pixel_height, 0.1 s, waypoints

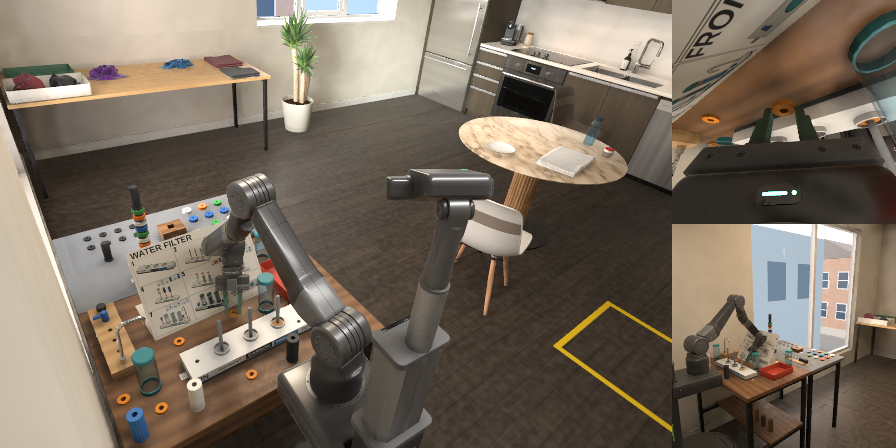R -265 1087 1046, 8 84 -54, 99 0 14, 32. Base. Camera 1141, 4 56 83, 100 -8 0

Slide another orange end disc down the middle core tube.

R239296165499490500488 B500500500
